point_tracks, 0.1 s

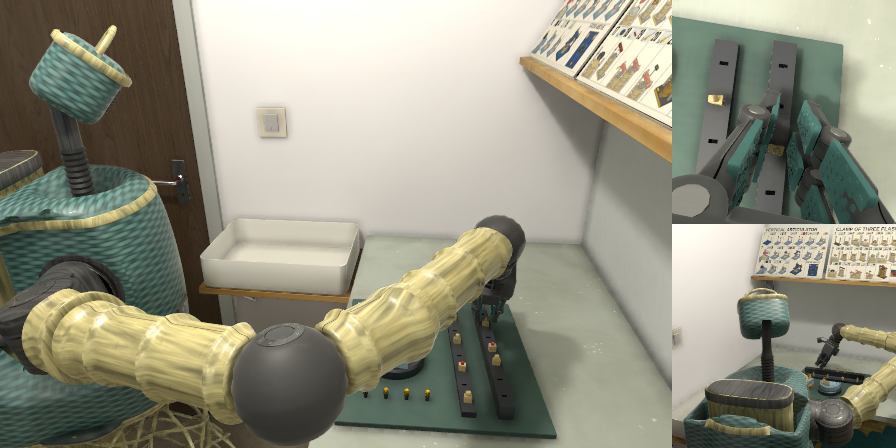R 310 171 1001, 16 62 77, 96 8 -26, 19. Base. Camera 646, -4 -91 -40
0: (491.1, 274.7, 0.909)
1: (476.0, 305.0, 1.006)
2: (495.6, 307.4, 0.996)
base: (0.000, 0.000, 0.000)

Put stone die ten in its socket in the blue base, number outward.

0: (491.0, 275.5, 0.910)
1: (475.9, 305.6, 1.007)
2: (495.5, 308.0, 0.997)
